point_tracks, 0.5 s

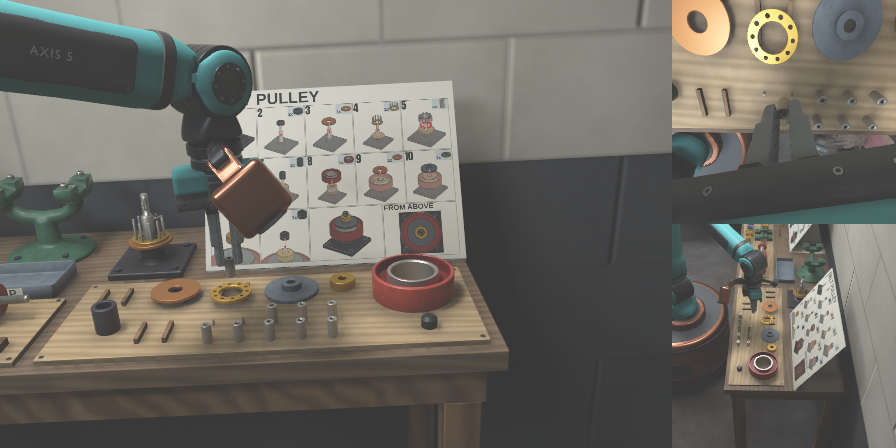R -141 40 811, 5 93 36, 97 -14 22, 11. Camera 418, -5 -93 -36
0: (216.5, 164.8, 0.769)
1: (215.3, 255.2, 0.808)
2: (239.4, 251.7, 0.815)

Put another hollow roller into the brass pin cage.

0: (170.9, 119.9, 0.849)
1: (175.6, 203.8, 0.888)
2: (189.7, 201.7, 0.894)
